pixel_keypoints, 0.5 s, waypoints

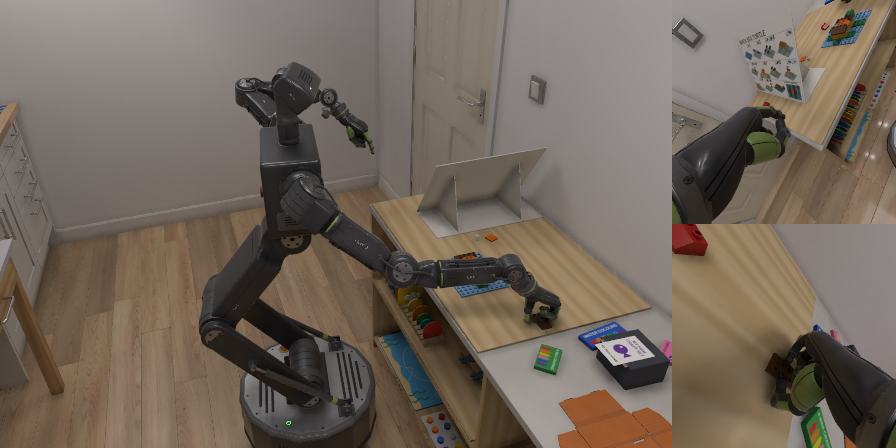R 583 282 1612, 9 94 33, 97 -17 20, 15, tips 17 25 107, 17 67 107, 6 43 67, -9 40 60, -21 40 54. L 81 -282 2145, 6 85 53, -96 -10 27, 0, tips 33 -78 94, 29 -110 121, 5 -41 64, -9 -38 59, -22 -37 54. Base. Camera 1118, -5 -85 -52

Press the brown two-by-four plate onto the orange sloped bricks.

R693555454687616456696614455t500502499i500497500m500501498r499502498l500500498 L519343500t500500501i500501500m500500500r500500500l500499501 B500500500
